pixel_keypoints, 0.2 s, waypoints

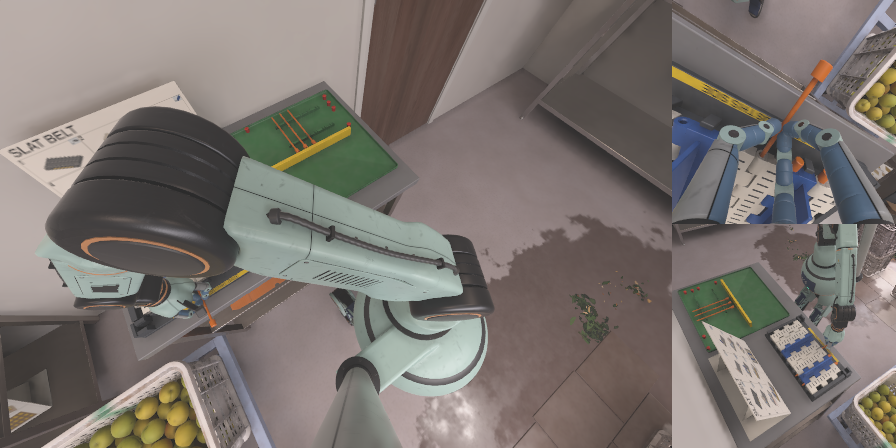R -370 205 607, 3 41 91, -81 55 -22, 2, tips 0 -12 147, 5 4 146, -6 4 146. Base. Head -34 68. Camera 1481, 0 -38 -92

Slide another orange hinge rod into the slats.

R332603499366609498361614501t500500499i503501499m498501499 B500500500 E501500
